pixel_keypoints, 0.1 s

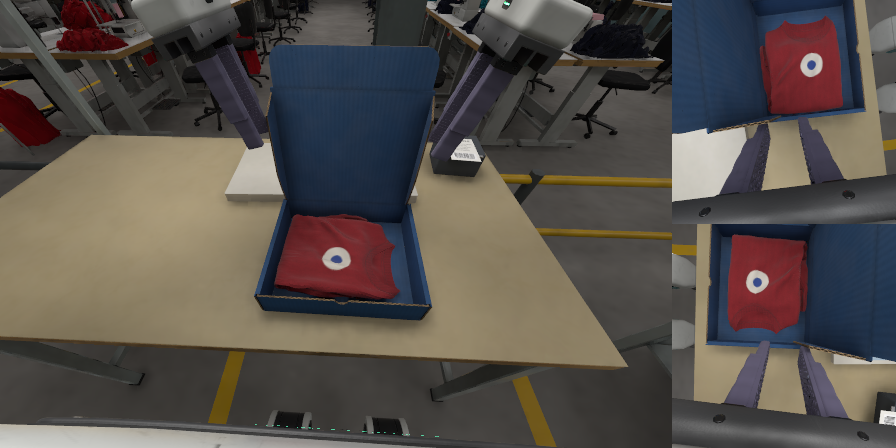R 157 -122 354, -26 62 74, 16 -73 66, 36. L -124 -144 372, 26 66 71, -3 74 -67, 36. Base. Head 3 49. Camera 1257, 0 -66 -75

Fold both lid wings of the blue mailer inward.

R666238501606392500601364500 L373224501416376500425350500 B500500500 E501500
